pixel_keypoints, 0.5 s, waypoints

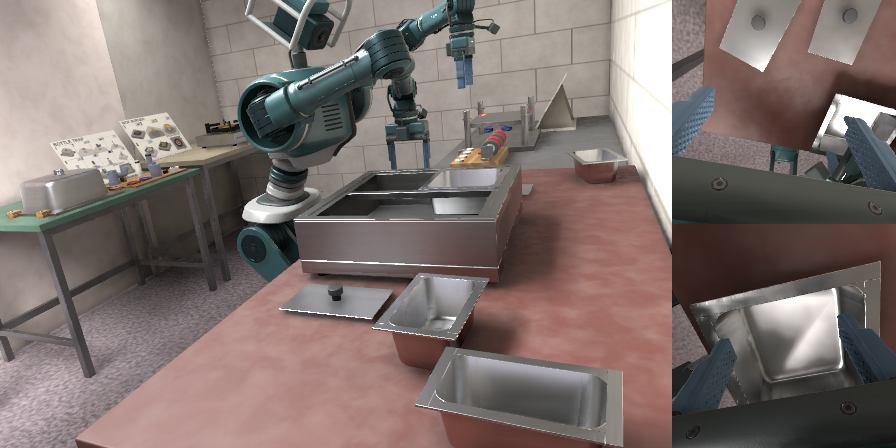R 208 -164 1417, 13 95 29, 89 2 -46, 86. L 367 -402 1433, 14 95 29, -40 32 -86, 110. Base. Camera 383, -14 -95 -29

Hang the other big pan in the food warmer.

R567363489 L625221500 B500500500
